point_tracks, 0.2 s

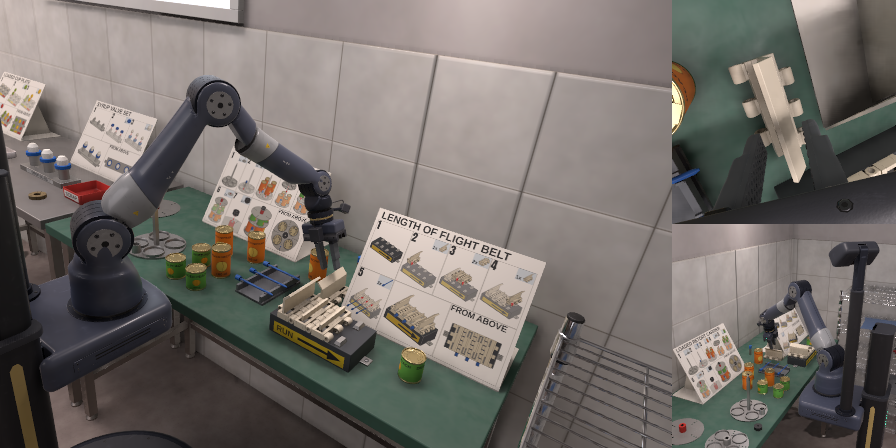R -16 110 1246, 17 96 21, 82 -2 -58, 32. Base. Camera 693, 11 -91 -39
0: (321.1, 220.8, 1.221)
1: (321.3, 263.3, 1.261)
2: (336.9, 263.9, 1.231)
base: (0.000, 0.000, 0.000)

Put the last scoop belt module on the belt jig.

0: (322.9, 231.4, 1.227)
1: (323.1, 273.4, 1.267)
2: (338.7, 274.2, 1.237)
